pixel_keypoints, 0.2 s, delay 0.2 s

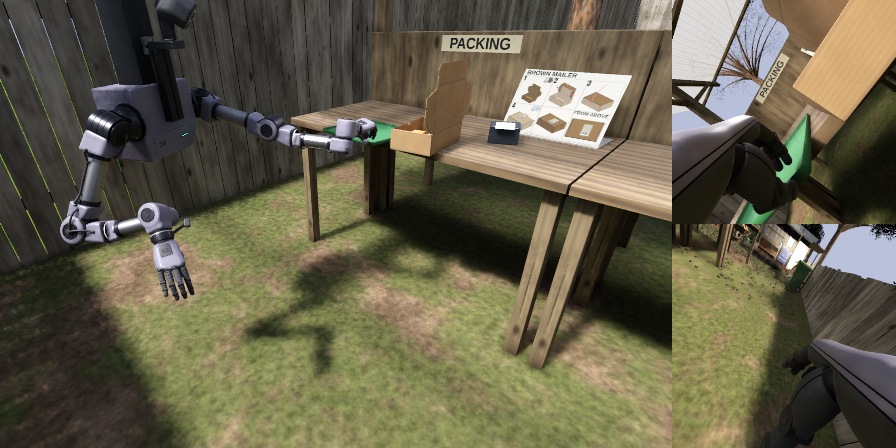R -461 180 1122, 10 88 46, 49 36 -79, 96, tips 15 -12 123, 26 105 124, 5 106 125, -16 106 122, -40 102 103. L 146 -370 1617, 16 37 91, -60 77 -21, 21, tips 16 -30 123, 22 -66 125, 5 -66 124, -11 -40 65, -27 -38 59. Base. Camera 1332, -3 -88 -48

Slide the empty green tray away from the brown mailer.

R337536500t500500500i500500500 L530348500528380500536367501t500501501i500501500m500502501r500500502l500500500 B500500500
